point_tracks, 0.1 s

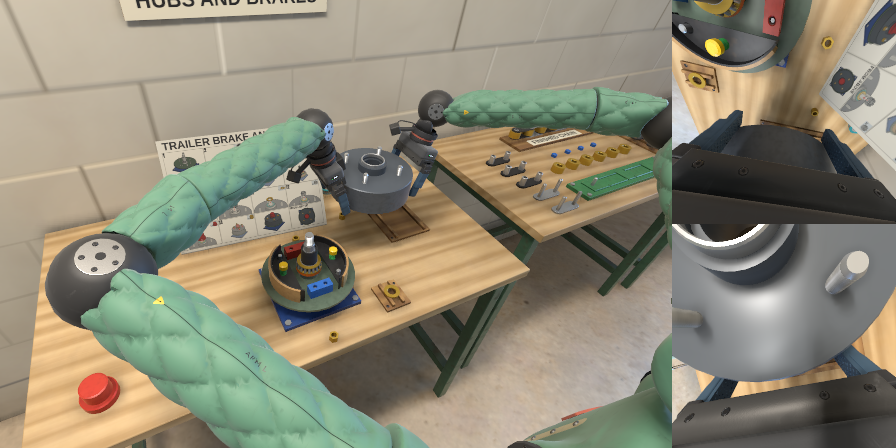R 179 -122 1037, -33 79 51, -44 -61 66, 110. L -3 -71 961, 22 64 74, -44 -61 66, 110. Base. Camera 757, 6 -75 -66
0: (419.2, 139.7, 0.976)
1: (413.3, 192.0, 0.994)
2: (387.2, 167.0, 1.080)
10: (322.2, 159.7, 0.873)
11: (323.1, 181.8, 1.004)
12: (345.4, 210.2, 0.919)
base: (0.000, 0.000, 0.000)

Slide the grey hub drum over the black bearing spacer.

0: (410.9, 136.8, 0.927)
1: (403.2, 191.7, 0.943)
2: (376.7, 165.3, 1.028)
10: (313.4, 157.2, 0.829)
11: (317.4, 179.5, 0.961)
12: (340.2, 209.2, 0.876)
